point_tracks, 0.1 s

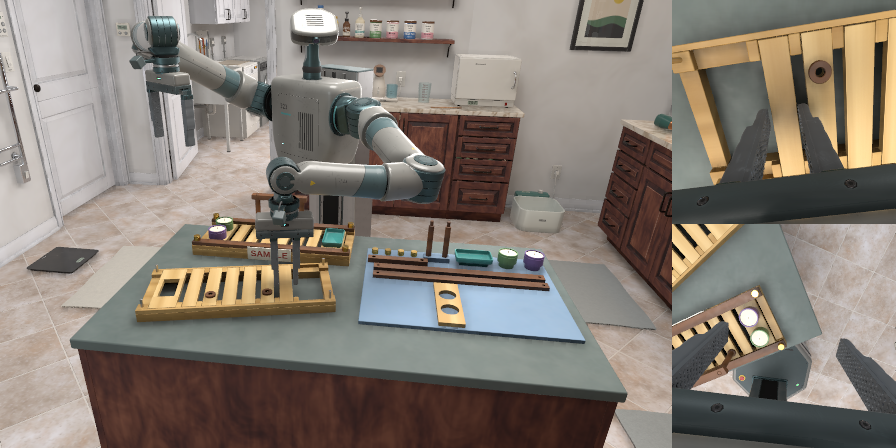R -428 -230 1285, -2 91 41, -78 -27 57, 128. L -120 131 1166, -2 91 40, -99 3 -12, 34. Base. Camera 636, 2 -91 -40
0: (167.8, 89.3, 1.236)
1: (190.2, 140.7, 1.243)
2: (157.2, 131.2, 1.327)
10: (283.9, 232.3, 1.117)
11: (273.7, 278.2, 1.162)
12: (296.3, 277.3, 1.169)
base: (0.000, 0.000, 0.000)

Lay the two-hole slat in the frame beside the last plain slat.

0: (167.7, 89.3, 1.236)
1: (190.1, 140.7, 1.243)
2: (157.2, 131.3, 1.327)
10: (289.9, 222.7, 1.105)
11: (279.4, 269.5, 1.150)
12: (302.2, 268.6, 1.156)
